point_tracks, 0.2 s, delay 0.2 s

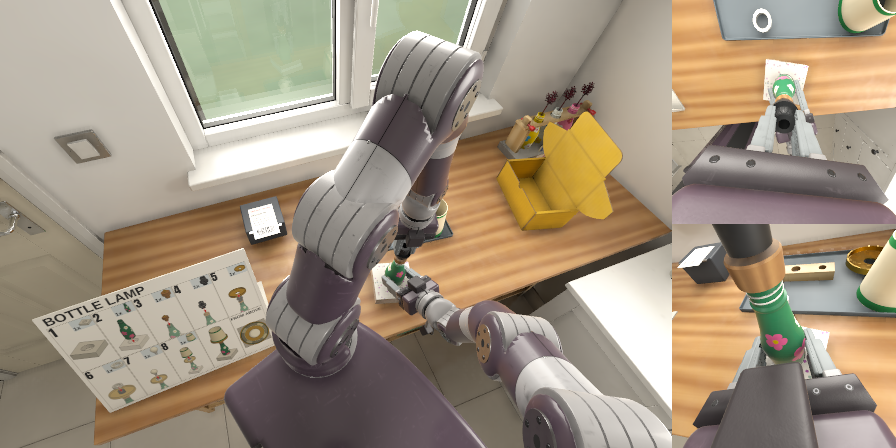R 164 143 902, -45 -37 82, 86 -42 29, 55. L 162 55 778, 0 56 83, 100 -3 2, 25. Base. Head 50 56. Camera 899, 0 -56 -83
0: (423.7, 299.2, 0.804)
1: (383.4, 281.3, 0.892)
2: (405.5, 268.8, 0.913)
10: (413.4, 217.1, 0.679)
11: (412.8, 245.8, 0.779)
12: (393.8, 246.3, 0.778)
base: (0.000, 0.000, 0.000)
head: (0.871, 0.976)

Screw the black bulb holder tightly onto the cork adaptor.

0: (423.7, 299.2, 0.805)
1: (385.2, 280.3, 0.894)
2: (403.7, 269.7, 0.912)
10: (413.0, 217.1, 0.679)
11: (410.8, 249.6, 0.773)
12: (395.3, 242.5, 0.784)
base: (0.000, 0.000, 0.001)
